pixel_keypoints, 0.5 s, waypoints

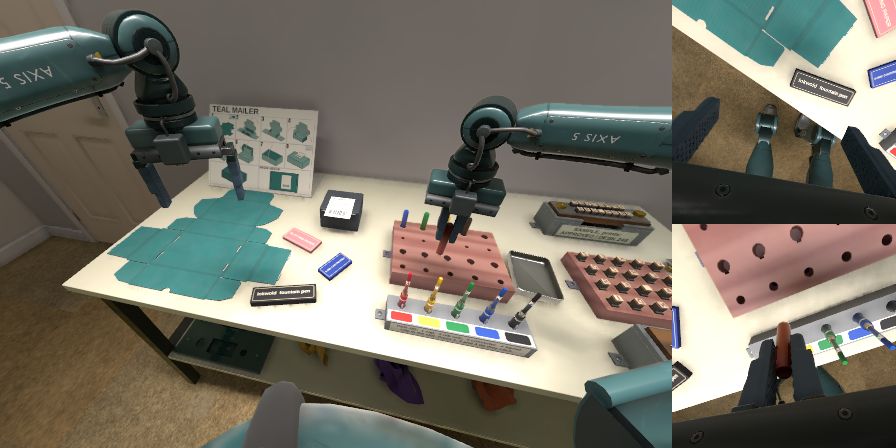R 213 20 480, 0 77 64, 94 22 -27, 13. L -226 -49 423, 0 77 64, 98 -12 15, 110. Base. Camera 513, 0 -77 -64

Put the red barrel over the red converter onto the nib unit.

R598450373575537388586540400 L338348500 B500500500
